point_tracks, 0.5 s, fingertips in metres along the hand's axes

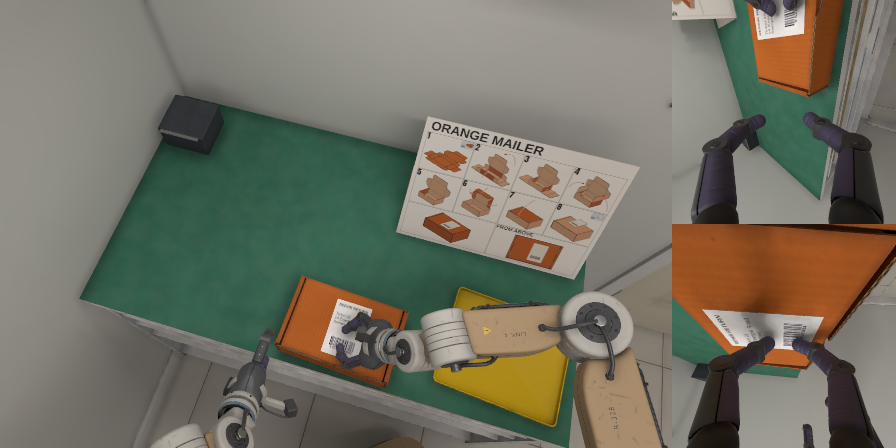R 17 232 1000, -50 12 86, -33 89 -32, 19, tips 0 -19 146, 0 17 145. L -129 233 921, 14 -36 92, -23 89 39, 43, tips 0 31 146, 0 -29 146. Base. Camera 1896, 0 -41 -91
0: (377.6, 343.3, 0.897)
1: (346.4, 328.9, 1.006)
2: (340.1, 347.6, 0.994)
3 thumb: (0.000, -0.019, 0.146)
4 index: (0.000, 0.017, 0.145)
10: (246.2, 391.9, 0.811)
11: (262.7, 361.6, 0.934)
12: (268.7, 334.4, 0.909)
13 thumb: (0.000, 0.031, 0.146)
14 index: (0.000, -0.029, 0.146)
base: (0.000, 0.000, 0.000)

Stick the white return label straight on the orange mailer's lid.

0: (379.2, 339.7, 0.906)
1: (347.7, 327.9, 1.015)
2: (341.1, 347.9, 1.000)
3 thumb: (0.000, -0.020, 0.146)
4 index: (0.000, 0.019, 0.147)
10: (243.3, 389.6, 0.811)
11: (260.1, 359.6, 0.934)
12: (266.1, 332.1, 0.909)
14 index: (0.000, -0.030, 0.146)
